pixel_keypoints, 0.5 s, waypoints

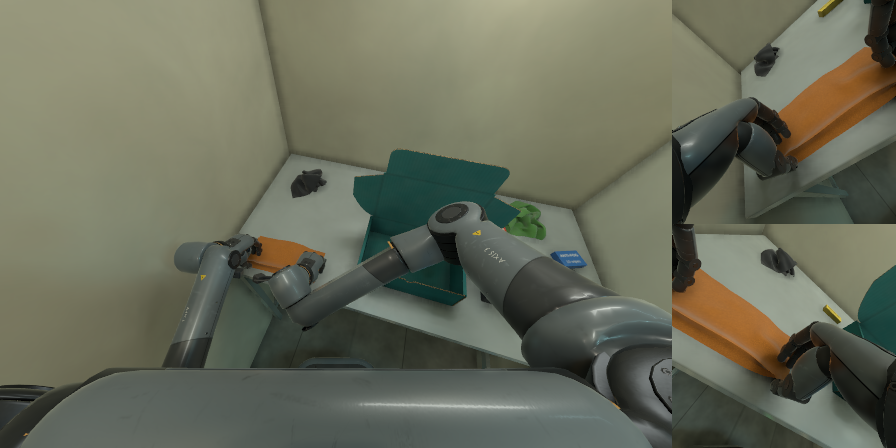R -85 157 697, 0 58 81, 30 -77 56, 29, tips 17 24 124, 26 70 124, 6 70 125, -15 70 121. L -272 112 731, 1 58 82, -29 78 -55, 30, tips 17 -24 123, 26 -70 125, 6 -70 124, -15 -70 121. Base. Head 0 54. Camera 684, 0 -58 -81

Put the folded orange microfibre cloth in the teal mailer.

R467542466467583466475557475t500496500i500503500m500505500r500505500 L400514469409557467418534477t500505500i500496500m500496500r500497500 B500500500
